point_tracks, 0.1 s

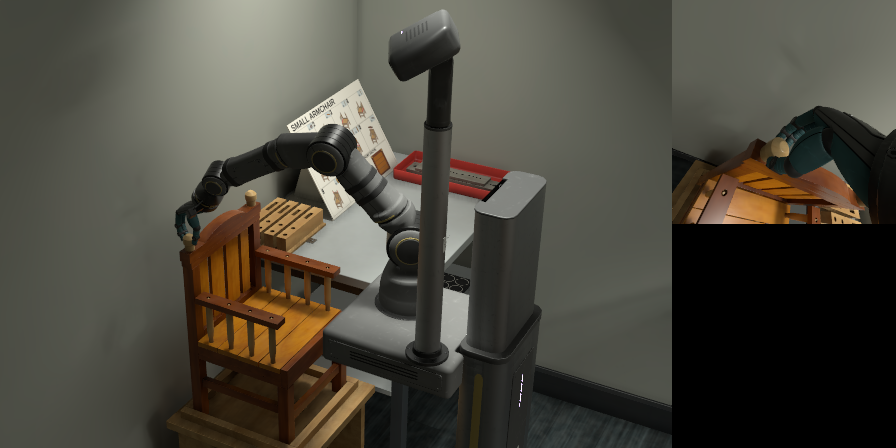R -347 34 2594, -1 89 46, -71 -32 62, 23, tips 12 22 104, 18 58 106, 4 57 105. Base. Camera 1782, 0 -88 -47
0: (185.6, 191.8, 2.539)
1: (194.2, 240.5, 2.580)
2: (182.8, 234.5, 2.607)
3: (0.012, 0.022, 0.104)
4: (0.018, 0.058, 0.106)
5: (0.004, 0.057, 0.105)
base: (0.000, 0.000, 0.000)

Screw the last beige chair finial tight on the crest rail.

0: (185.2, 192.0, 2.536)
1: (189.1, 239.9, 2.582)
2: (187.4, 234.4, 2.605)
3: (0.014, 0.037, 0.101)
4: (0.017, 0.048, 0.103)
5: (0.004, 0.054, 0.104)
